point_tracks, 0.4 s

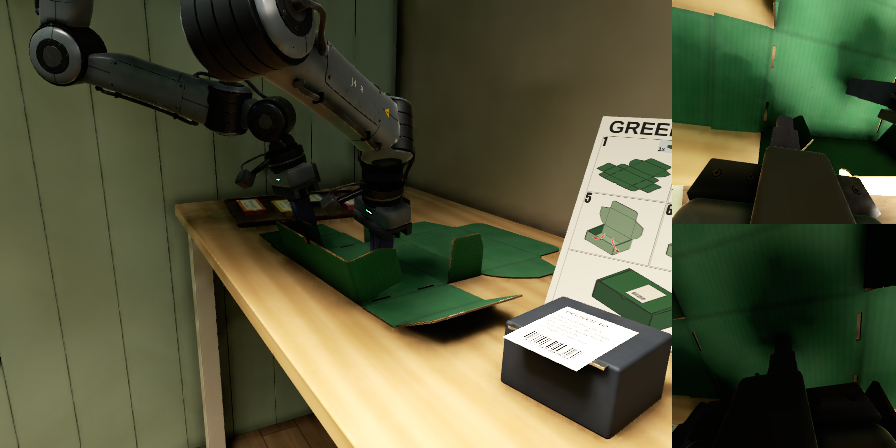R 77 68 872, 4 88 48, 52 39 -76, 0. L -48 12 930, 29 92 28, 48 12 -87, 0. Base. Camera 322, 0 -96 -28
0: (381.1, 199.4, 0.815)
1: (377.1, 260.5, 0.880)
2: (384.0, 265.8, 0.864)
10: (287.5, 166.8, 0.896)
11: (310.7, 230.2, 0.921)
12: (306.0, 228.8, 0.939)
base: (0.000, 0.000, 0.000)

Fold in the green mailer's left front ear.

0: (379.7, 203.9, 0.815)
1: (376.0, 264.6, 0.880)
2: (382.9, 269.9, 0.865)
10: (283.1, 172.5, 0.871)
11: (307.1, 237.6, 0.896)
12: (302.3, 236.0, 0.914)
